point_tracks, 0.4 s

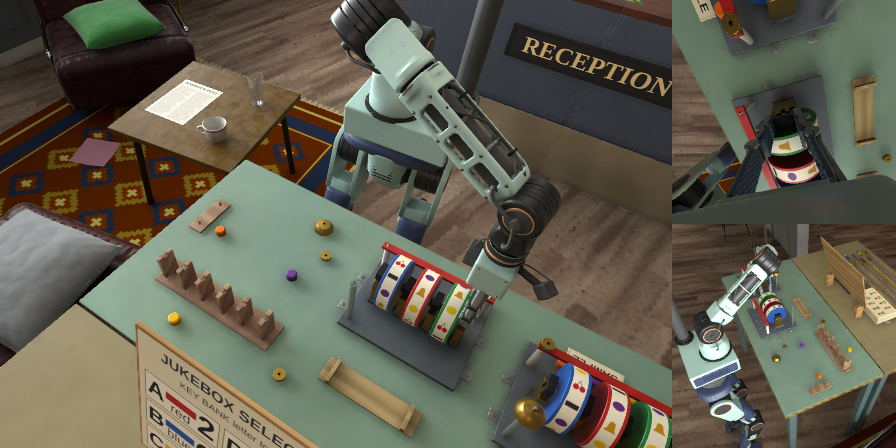R 251 159 837, -6 65 76, -54 62 -57, 33. Base. Camera 855, 5 -65 -76
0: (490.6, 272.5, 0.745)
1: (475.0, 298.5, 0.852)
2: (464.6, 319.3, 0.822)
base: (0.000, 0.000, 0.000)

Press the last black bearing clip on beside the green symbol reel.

0: (488.8, 275.8, 0.753)
1: (470.4, 307.5, 0.850)
2: (466.5, 315.3, 0.839)
